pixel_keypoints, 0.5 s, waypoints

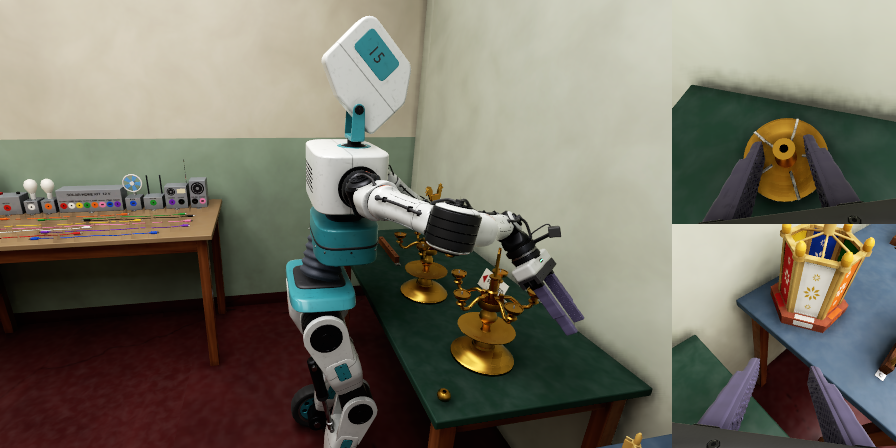R 537 222 872, 51 84 -20, -66 24 -71, 59. L 552 63 1943, 57 54 62, 56 29 -77, 48. Base. Camera 741, 2 -94 -34

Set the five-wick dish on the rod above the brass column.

R701576500 L598498500609518510606516490 B500500500
